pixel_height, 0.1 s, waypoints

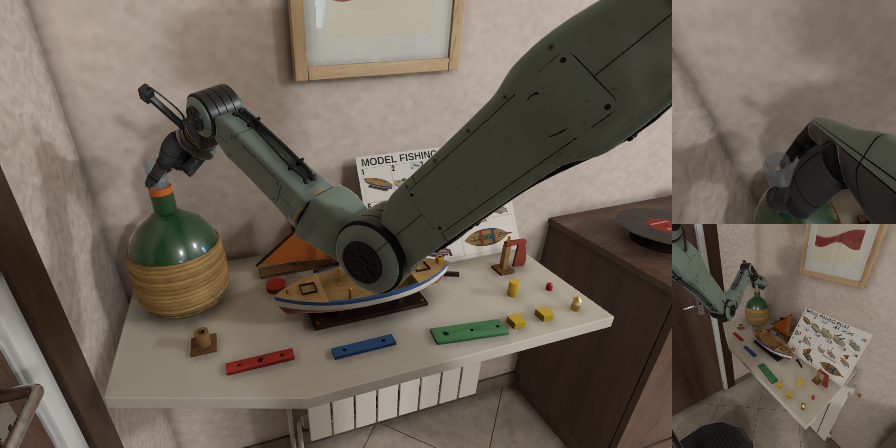R -368 267 764, -71 70 2, 2 0 100, 21, tips 22 27 149, 20 80 150, 8 54 76, -14 52 67. Camera 569, -2 46 89, 100 3 0

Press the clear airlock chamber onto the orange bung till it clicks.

R159175301499500500486t500504499i500496499m500499501r500500500
